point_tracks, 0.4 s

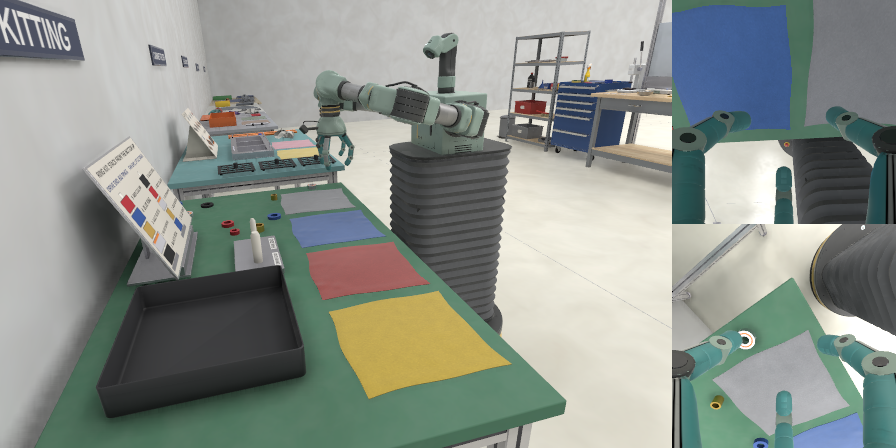R -27 -288 1661, 6 93 37, 65 24 -72, 80, tips 0 -54 147, 39 22 147, -39 22 147. L -8 -202 1333, 5 93 36, -65 -24 72, 79, tips 0 54 147, 39 -22 147, -39 -22 147. Base. Camera 481, -5 -93 -37
0: (326.6, 122.6, 1.617)
1: (320.8, 151.1, 1.696)
2: (336.5, 154.0, 1.625)
3: (0.000, -0.054, 0.147)
4: (0.039, 0.022, 0.147)
5: (-0.039, 0.022, 0.147)
10: (330.4, 124.3, 1.289)
11: (322.9, 159.5, 1.369)
12: (342.5, 163.7, 1.297)
13: (0.000, 0.054, 0.147)
14: (0.039, -0.022, 0.147)
15: (-0.039, -0.022, 0.147)
base: (0.000, 0.000, 0.000)

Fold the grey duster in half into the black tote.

0: (321.8, 127.5, 1.602)
1: (316.2, 156.8, 1.665)
2: (331.2, 158.2, 1.627)
3: (0.000, -0.036, 0.147)
4: (0.029, 0.016, 0.147)
5: (-0.029, 0.016, 0.147)
10: (326.4, 131.8, 1.318)
11: (319.3, 167.0, 1.381)
12: (337.6, 169.0, 1.343)
13: (0.000, 0.037, 0.147)
14: (0.029, -0.016, 0.147)
15: (-0.029, -0.016, 0.147)
